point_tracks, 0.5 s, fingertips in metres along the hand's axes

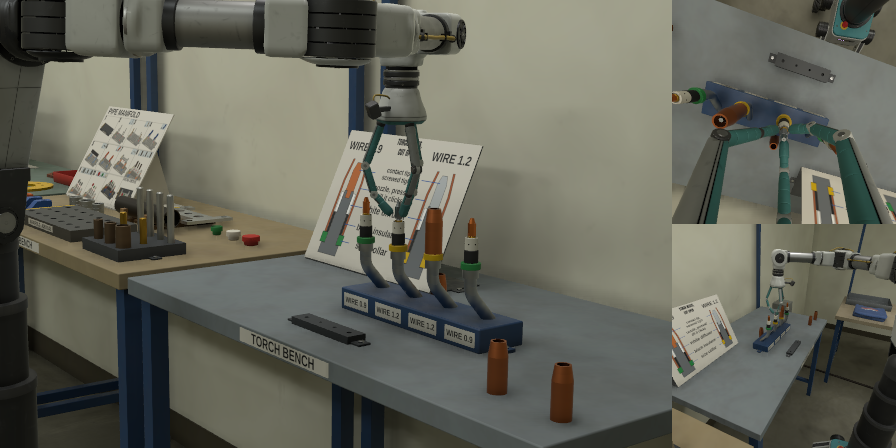R 106 -25 1864, -1 99 17, -40 -16 90, 18, tips 0 -15 199, 14 7 199, -13 8 199. Base. Camera 482, 1 -99 -17
0: (399.2, 136.5, 1.843)
1: (402.9, 209.5, 1.847)
2: (392.8, 206.2, 1.881)
3 thumb: (0.000, -0.015, 0.199)
4 index: (0.014, 0.007, 0.199)
5 middle: (-0.013, 0.008, 0.199)
base: (0.000, 0.000, 0.000)

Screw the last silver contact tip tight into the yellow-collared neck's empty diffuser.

0: (399.2, 136.8, 1.843)
1: (409.1, 208.2, 1.865)
2: (386.6, 208.2, 1.863)
4 index: (0.013, 0.008, 0.199)
